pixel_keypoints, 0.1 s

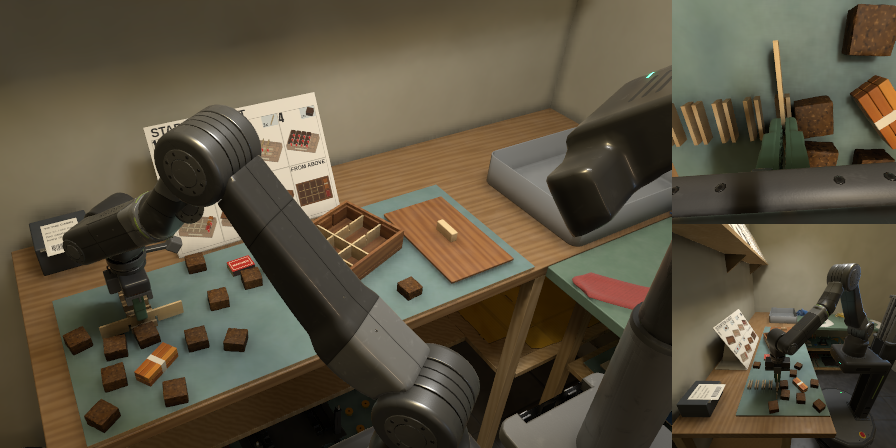R -380 170 1168, -2 80 60, 48 54 -69, 3. Base. Camera 1741, 2 -80 -60

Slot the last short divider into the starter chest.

R292545489304612488305620491
